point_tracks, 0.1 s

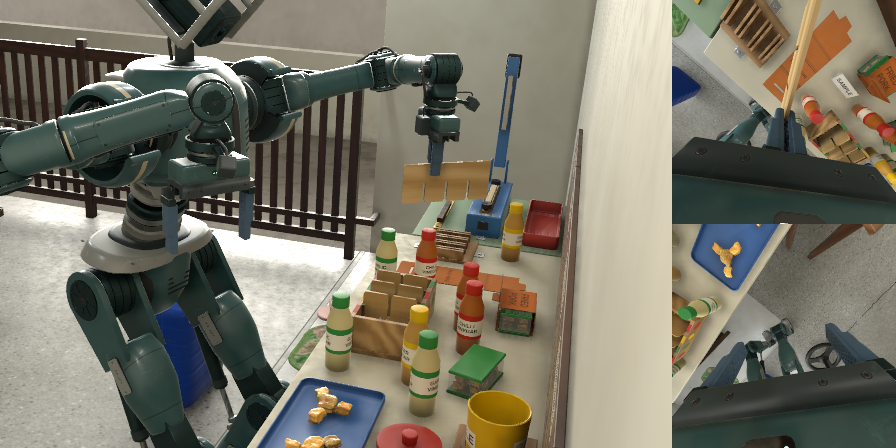R -188 20 1201, -6 94 34, -80 16 -58, 110. L 204 -115 1692, -5 93 36, 30 35 -89, 3. Base. Camera 703, 5 -94 -35
0: (208.7, 158.2, 1.160)
1: (246.0, 229.1, 1.239)
2: (168.0, 244.2, 1.163)
10: (438.3, 111.6, 1.649)
11: (435.1, 169.7, 1.682)
12: (430.7, 166.5, 1.702)
base: (0.000, 0.000, 0.000)

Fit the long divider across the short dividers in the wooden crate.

0: (208.6, 158.1, 1.160)
1: (246.0, 229.0, 1.239)
2: (168.0, 244.2, 1.163)
10: (433.3, 116.7, 1.603)
11: (430.7, 176.2, 1.636)
12: (425.3, 173.4, 1.653)
